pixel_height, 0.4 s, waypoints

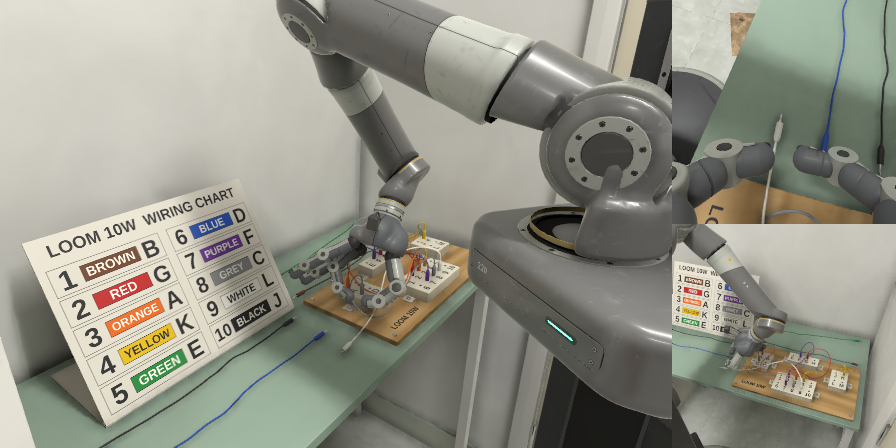R 40 477 766, -35 78 -52, -90 -11 43, 13, tips 0 -20 158, 30 125 157, 0 17 160, -30 124 157. Base. Camera 562, 0 38 92, 100 -1 0

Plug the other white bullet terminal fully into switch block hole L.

R354316053493511505500t500500500i500499500m500501500r500500500 B500500500
